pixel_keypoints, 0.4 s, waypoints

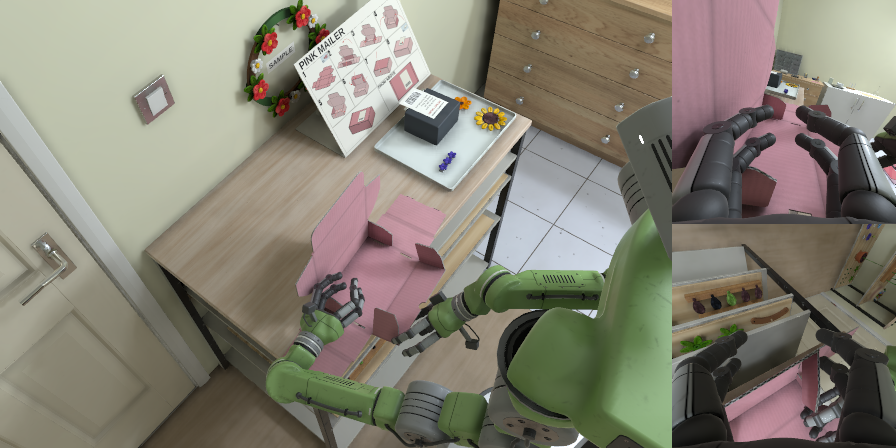R 170 253 1343, -63 49 61, -51 34 -79, 76, tips 18 -48 147, 18 44 147, -18 49 146, -18 -62 147. L 25 137 1321, 50 -71 50, 84 25 -49, 24, tips 19 20 147, 18 -20 146, -18 -17 146, -18 22 147. Base. Camera 1265, -8 -57 -82

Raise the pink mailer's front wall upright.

R619635515586651507574677518t500510500i500489500m500503501r500501500 L486654502518591502500586506t500499500i500500500m500493502r500498500 B500500500
